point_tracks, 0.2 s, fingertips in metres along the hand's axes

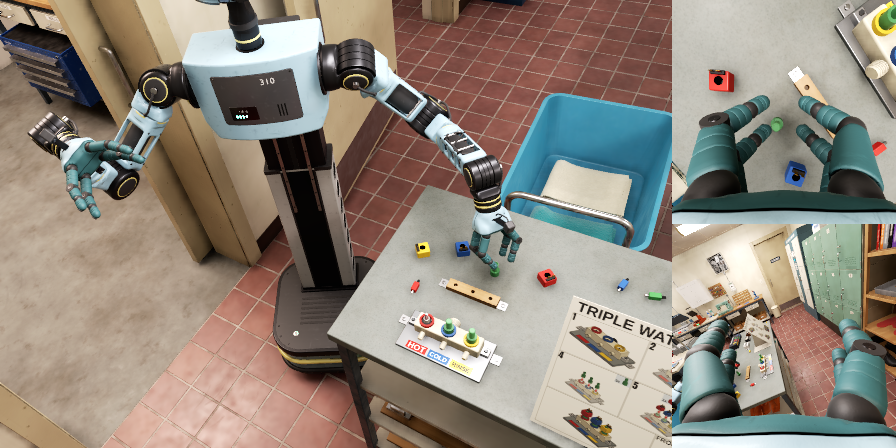R -424 -80 1054, 74 48 -47, -60 80 -11, 112, tips 19 -66 131, 19 66 131, -19 66 131, -19 -66 131. L 384 79 1333, 27 87 40, -92 35 -15, 29, tips 19 23 131, 19 -23 131, -19 -22 131, -19 23 131. Base. Camera 2080, -15 -65 -75
0: (76.1, 153.0, 1.111)
1: (131.6, 152.8, 1.062)
2: (86.6, 208.1, 1.047)
3 thumb: (0.019, -0.066, 0.131)
4 index: (0.019, 0.066, 0.131)
5 middle: (-0.019, 0.066, 0.131)
6 ring: (-0.019, -0.066, 0.131)
10: (488.6, 211.8, 1.284)
11: (487.7, 260.2, 1.329)
12: (505.9, 252.7, 1.336)
13 thumb: (0.019, 0.023, 0.131)
14 index: (0.019, -0.023, 0.131)
15 middle: (-0.019, -0.022, 0.131)
16 ring: (-0.019, 0.023, 0.131)
base: (0.000, 0.000, 0.000)

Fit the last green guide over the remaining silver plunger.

0: (76.0, 153.3, 1.111)
1: (131.5, 153.0, 1.061)
2: (86.5, 208.3, 1.047)
10: (490.0, 213.8, 1.305)
11: (490.4, 261.1, 1.350)
12: (507.9, 253.0, 1.358)
15 middle: (-0.019, -0.023, 0.131)
